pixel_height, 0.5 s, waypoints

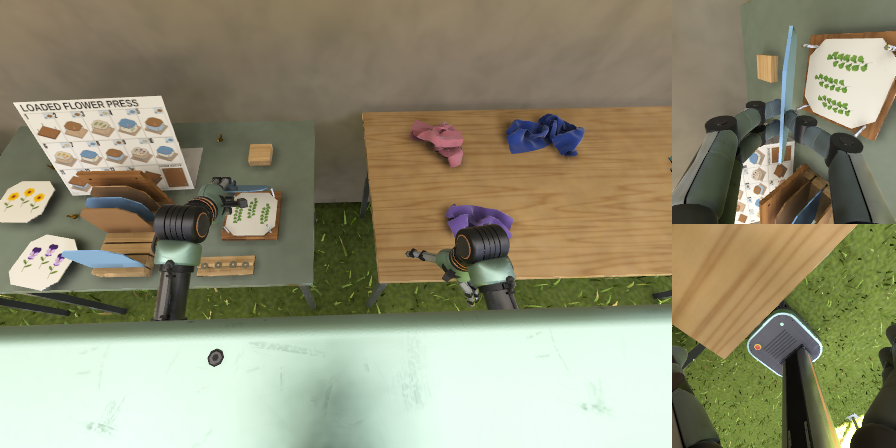R 276 708 195, 1 100 0, 77 -1 -64, 126, tips 0 -98 130, 12 96 133, -12 96 132. L -281 600 395, 0 67 74, 1 74 -67, 0, tips 0 7 145, 12 -7 146, -12 -7 146. Base. Camera 803, 0 89 45, 100 0 0

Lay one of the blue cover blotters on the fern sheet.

R438276095i500501499m500501499 L238206132501499500500t500485492i500512494m500512494 B500500500
